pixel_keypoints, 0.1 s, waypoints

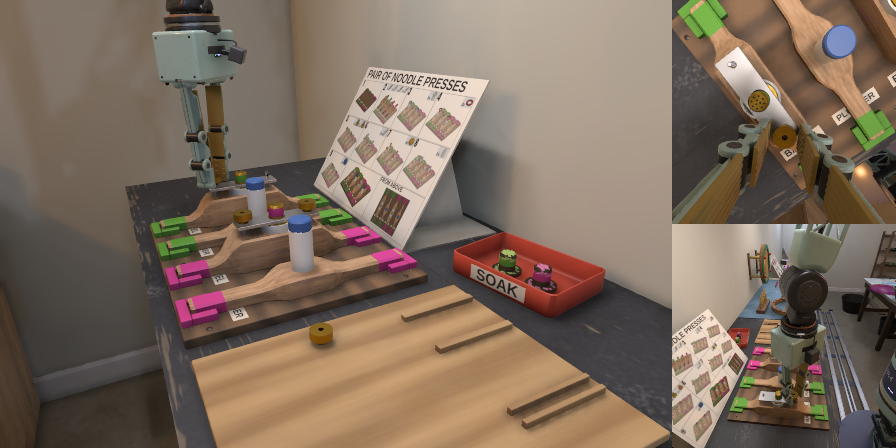R -227 -97 883, 3 93 37, -33 36 -87, 35. Camera 329, -3 -93 -37

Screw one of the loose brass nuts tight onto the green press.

R368321499376415500377425499
